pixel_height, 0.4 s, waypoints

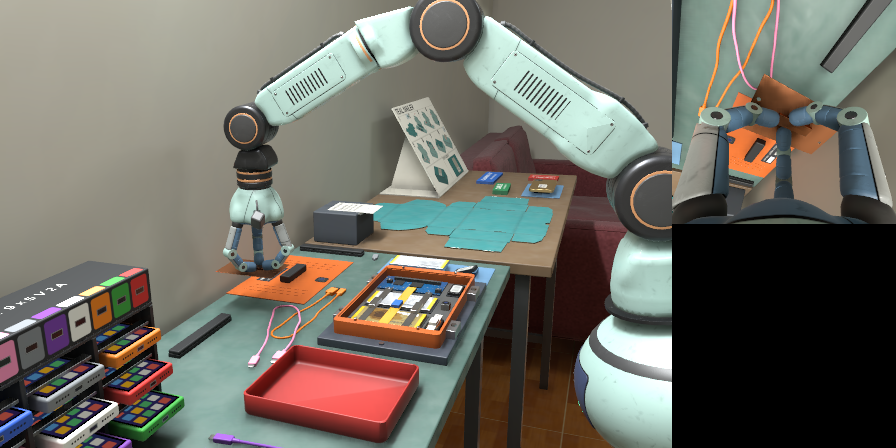R -143 371 1069, -1 100 3, -93 -2 37, 14, tips 0 -15 131, 14 7 133, -14 7 133. Base. Camera 445, -1 26 96, 100 3 0

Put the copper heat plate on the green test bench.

R245295024500501501486t500503498i490497493m510497494
